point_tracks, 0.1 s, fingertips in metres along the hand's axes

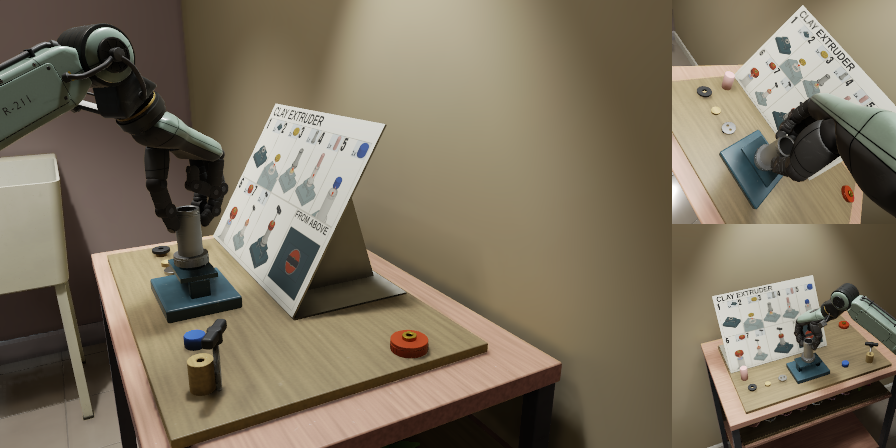R -222 -12 832, 1 96 29, 62 -23 75, 29, tips 19 31 148, 31 79 150, 8 78 150, -13 50 68. Camera 376, -1 -96 -29
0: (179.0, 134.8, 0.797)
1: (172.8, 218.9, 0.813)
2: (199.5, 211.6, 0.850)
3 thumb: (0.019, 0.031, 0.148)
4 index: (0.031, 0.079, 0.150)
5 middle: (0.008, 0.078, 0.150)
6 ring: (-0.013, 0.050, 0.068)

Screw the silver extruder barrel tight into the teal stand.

0: (178.2, 134.8, 0.797)
1: (174.6, 217.1, 0.822)
2: (196.6, 213.2, 0.841)
3 thumb: (0.021, 0.041, 0.146)
4 index: (0.030, 0.073, 0.148)
5 middle: (0.008, 0.074, 0.147)
6 ring: (-0.013, 0.052, 0.068)
